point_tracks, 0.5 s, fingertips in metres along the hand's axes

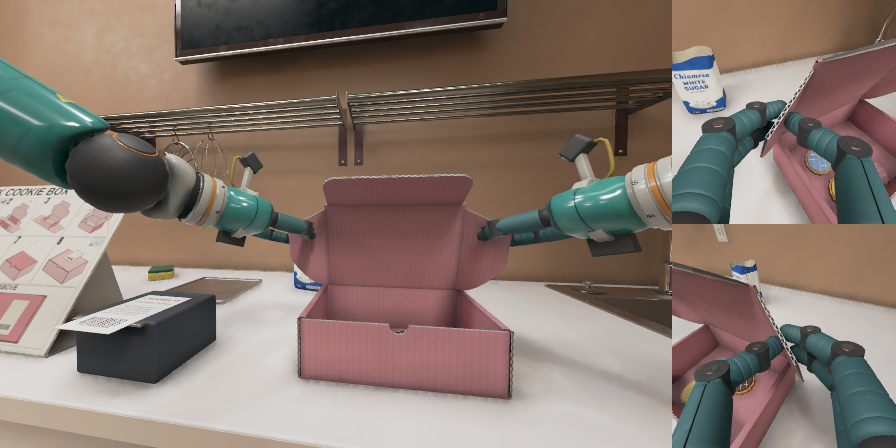R 223 15 353, -38 26 89, 92 0 39, 0, tips 0 -9 143, 12 4 145, -12 11 147. L -51 16 399, 64 27 72, 75 1 -66, 0, tips 0 8 143, 12 -5 145, -12 -13 147. Base. Head 9 2. Camera 1108, 0 -100 -3
0: (603.0, 207.6, 0.246)
1: (485.8, 233.9, 0.349)
2: (495.2, 233.7, 0.357)
3 thumb: (0.000, -0.009, 0.143)
4 index: (0.012, 0.004, 0.145)
5 middle: (-0.012, 0.011, 0.147)
10: (235.1, 210.8, 0.313)
11: (308.0, 233.3, 0.393)
12: (299.8, 232.9, 0.406)
13 thumb: (0.000, 0.008, 0.143)
14 index: (0.012, -0.005, 0.145)
15 middle: (-0.012, -0.013, 0.147)
base: (0.000, 0.000, 0.000)
head: (0.162, 0.027)

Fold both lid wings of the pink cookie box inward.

0: (538.4, 202.5, 0.235)
1: (457.1, 240.0, 0.345)
2: (470.3, 240.0, 0.347)
3 thumb: (0.000, -0.002, 0.141)
4 index: (0.012, -0.003, 0.141)
5 middle: (-0.012, -0.003, 0.141)
10: (278.3, 207.6, 0.277)
11: (329.2, 241.2, 0.374)
12: (317.6, 240.6, 0.382)
13 thumb: (0.000, 0.002, 0.141)
14 index: (0.012, 0.003, 0.141)
15 middle: (-0.012, -0.001, 0.142)
head: (0.160, 0.028)
